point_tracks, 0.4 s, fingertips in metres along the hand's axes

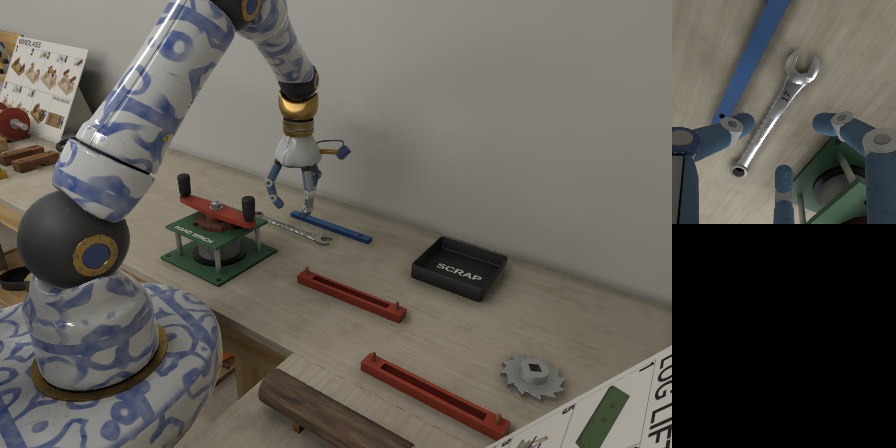R -78 -44 1046, -4 89 46, -55 37 -75, 59, tips 0 -38 146, 32 19 147, -33 19 147. Base. Camera 517, 3 -89 -46
0: (297.4, 146.4, 0.991)
1: (308.5, 195.6, 1.076)
2: (285.3, 208.3, 1.017)
3 thumb: (0.000, -0.038, 0.146)
4 index: (0.032, 0.019, 0.147)
5 middle: (-0.033, 0.019, 0.147)
base: (0.000, 0.000, 0.000)

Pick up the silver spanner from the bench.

0: (296.1, 149.5, 0.997)
1: (305.9, 198.9, 1.079)
2: (285.7, 210.1, 1.027)
3 thumb: (0.000, -0.030, 0.146)
4 index: (0.028, 0.016, 0.147)
5 middle: (-0.028, 0.016, 0.147)
